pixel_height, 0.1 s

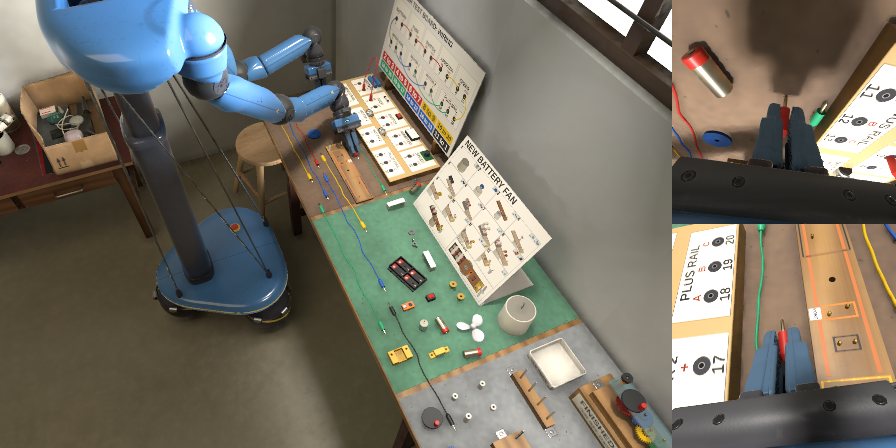R 73 1320 1347, 33 64 -69, -91 0 -42, 10. L -49 1288 1619, 16 93 -34, 91 -1 41, 10. Base. Camera 1339, 0 80 61, 100 0 0

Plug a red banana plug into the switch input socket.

R354148020500500500490 L322094051500500500490 B500500500
